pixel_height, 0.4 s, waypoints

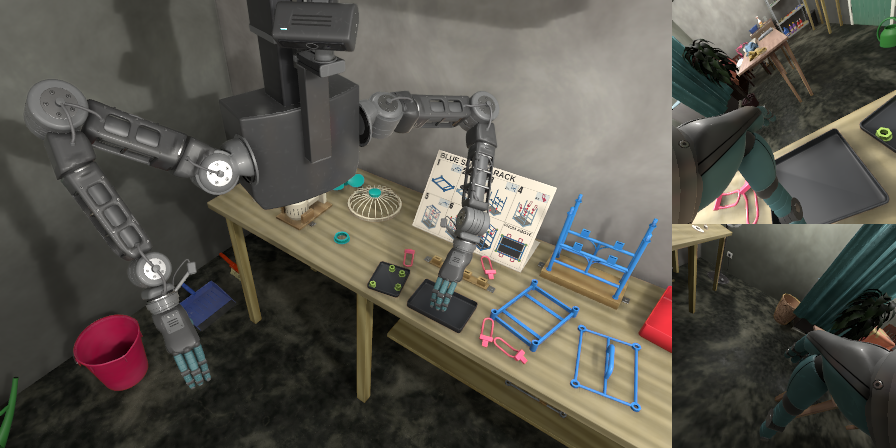R -337 829 565, 0 100 0, 54 0 -84, 96, tips 15 -12 123, 21 106 124, 4 106 125, -13 107 122. L 294 983 889, 0 100 1, 54 -1 84, 96, tips 15 37 106, 21 -130 107, 4 -131 108, -13 -131 104. Base. Camera 1078, -2 63 78, 100 3 0

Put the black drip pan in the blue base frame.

R194357250 L443292063500509499500t500500500i500500500m500500501r500501501 B500500500
